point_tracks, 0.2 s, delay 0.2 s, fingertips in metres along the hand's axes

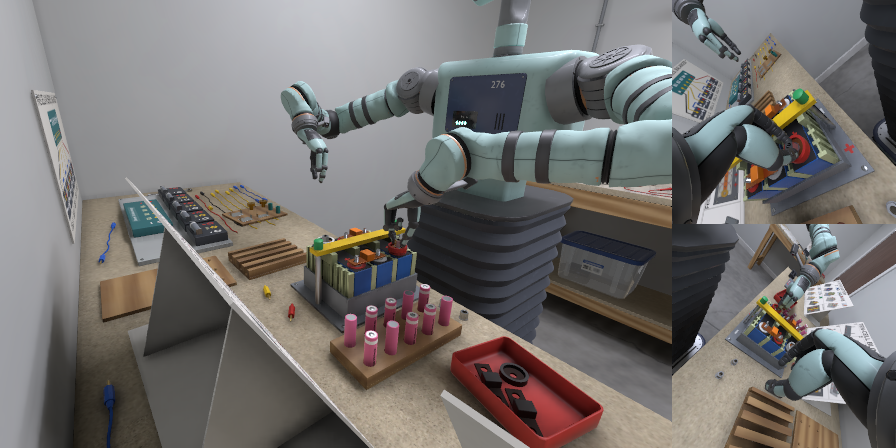R -44 -117 826, -2 94 34, 43 31 -85, 15, tips 13 20 104, 13 58 105, 5 36 62. L 125 32 663, -1 94 33, 71 24 -66, 1, tips 13 -31 103, 14 -51 105, 6 -37 56. Base. Camera 378, 2 -94 -34
0: (317.1, 124.9, 0.786)
1: (314.3, 174.1, 0.841)
2: (319.8, 176.8, 0.812)
3 thumb: (0.013, 0.020, 0.104)
4 index: (0.013, 0.058, 0.105)
5 middle: (0.005, 0.036, 0.062)
10: (402.9, 179.4, 0.623)
11: (402.6, 240.5, 0.656)
12: (393.9, 237.7, 0.670)
13 thumb: (0.013, -0.031, 0.103)
14 index: (0.014, -0.051, 0.105)
15 middle: (0.006, -0.037, 0.056)
base: (0.000, 0.000, 0.000)

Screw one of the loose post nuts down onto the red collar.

0: (316.9, 125.0, 0.786)
1: (314.2, 174.1, 0.841)
2: (319.6, 176.8, 0.812)
4 index: (0.012, 0.058, 0.105)
5 middle: (0.005, 0.036, 0.063)
10: (402.4, 179.0, 0.624)
11: (397.5, 240.5, 0.655)
12: (397.1, 236.7, 0.673)
13 thumb: (0.014, -0.044, 0.098)
14 index: (0.016, -0.036, 0.099)
15 middle: (0.006, -0.037, 0.055)
